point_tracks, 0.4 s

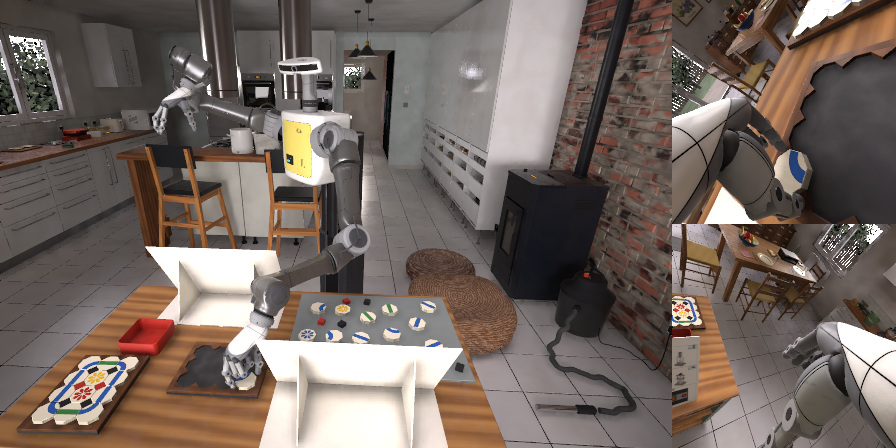R -573 -343 1299, -1 93 37, -80 22 -56, 104, tips 9 -10 133, 25 112 135, 7 113 135, -11 113 131. L -242 403 945, 7 96 27, 71 -24 67, 38, tips 12 -12 134, 16 -86 136, 7 -48 68, -11 -46 61. Base. Camera 1609, 1 -93 -37
0: (171.8, 93.3, 1.254)
1: (194.5, 127.3, 1.333)
2: (158.9, 129.7, 1.264)
3: (0.009, -0.010, 0.133)
4: (0.025, 0.112, 0.135)
5: (0.007, 0.113, 0.135)
6: (-0.011, 0.113, 0.131)
10: (237.1, 335.8, 0.913)
11: (253.0, 369.9, 0.965)
12: (233.7, 381.5, 0.926)
13: (0.012, -0.012, 0.134)
14: (0.016, -0.086, 0.136)
15: (0.007, -0.048, 0.068)
16: (-0.011, -0.046, 0.061)
base: (0.000, 0.000, 0.000)

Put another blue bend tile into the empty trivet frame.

0: (171.8, 93.3, 1.254)
1: (194.6, 127.3, 1.333)
2: (158.9, 129.7, 1.264)
10: (237.0, 332.3, 0.910)
11: (252.8, 366.9, 0.961)
12: (233.8, 378.1, 0.923)
13: (0.012, -0.014, 0.134)
14: (0.016, -0.087, 0.136)
15: (0.007, -0.047, 0.076)
16: (-0.011, -0.044, 0.068)
